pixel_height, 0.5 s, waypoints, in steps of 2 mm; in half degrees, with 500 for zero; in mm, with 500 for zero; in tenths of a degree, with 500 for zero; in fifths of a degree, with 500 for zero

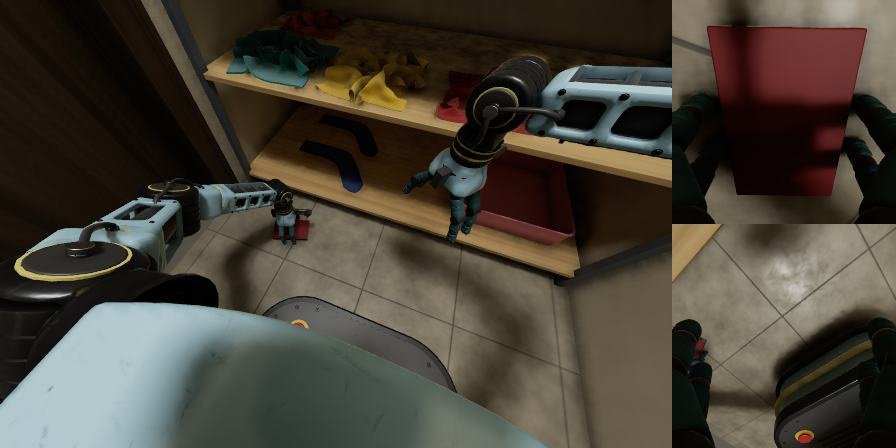R 200 366 267, 0 100 0, 48 0 -87, 112, tips 18 -66 131, 19 66 131, -19 66 131, -19 -66 131. L -176 754 446, 0 100 0, -3 0 -100, 97, tips 19 57 131, 19 -57 131, -19 -54 131, -19 57 131. Base. Head 22 58. Camera 767, 0 85 53, 100 0 0

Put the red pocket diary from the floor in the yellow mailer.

R434206201500499500500i500500500m500499500r500500500 L290228006499500500490t500495500i500505500m500501500r500494500 B500500500 E504498
